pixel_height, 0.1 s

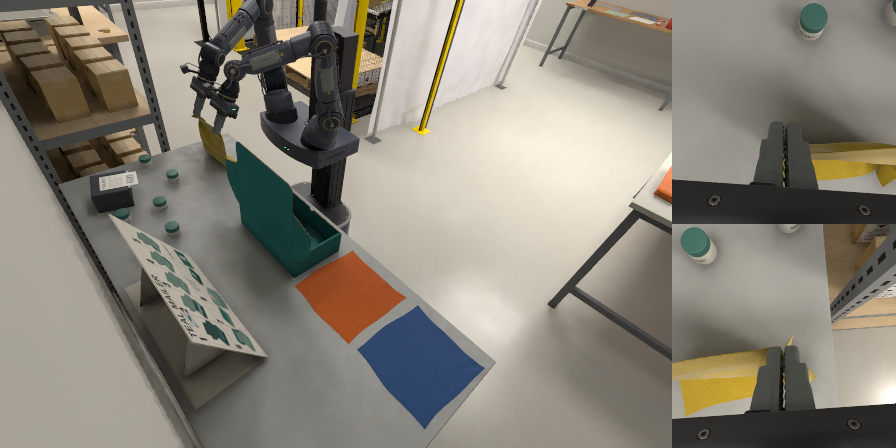R -478 708 1314, -33 90 -30, -68 0 74, 2. L -371 706 1185, -33 90 -29, -67 -1 74, 1. Base. Camera 885, 7 69 72, 99 -10 0

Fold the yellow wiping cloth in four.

R193116160503501497498 L212135163502500496499 B500500500
